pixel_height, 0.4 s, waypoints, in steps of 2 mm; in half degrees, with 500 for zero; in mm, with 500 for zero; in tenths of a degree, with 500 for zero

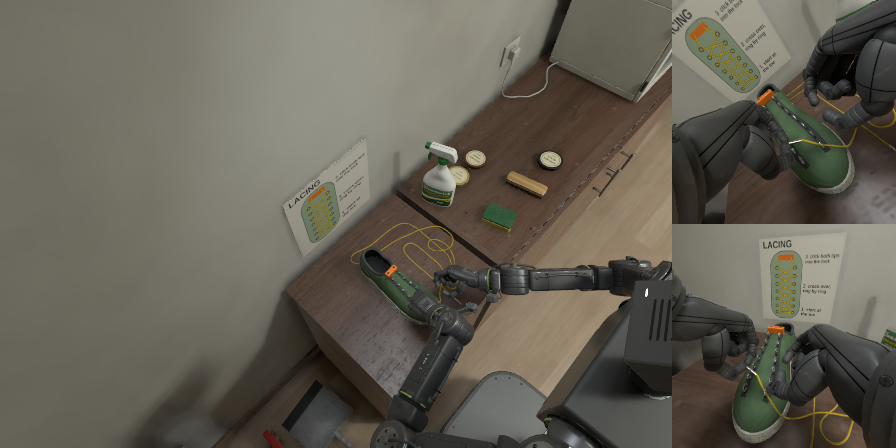R 166 1185 457, -67 69 -28, -60 -27 75, 4, tips 14 27 90, 15 52 92, 6 36 62, -8 34 55, -18 33 50. L 120 1199 422, 0 98 19, 62 15 -77, 0, tips 14 -32 90, 16 -44 91, 6 -37 55, -8 -35 48, -18 -34 44. Base. Camera 1295, -9 86 50, 99 10 0

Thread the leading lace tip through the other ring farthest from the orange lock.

R435289057524504500499t500500500i500500500m500500500r500500500l500500500 L421305050514490473500t501497498i501503499m500500500r500500500l500500500 B500500500
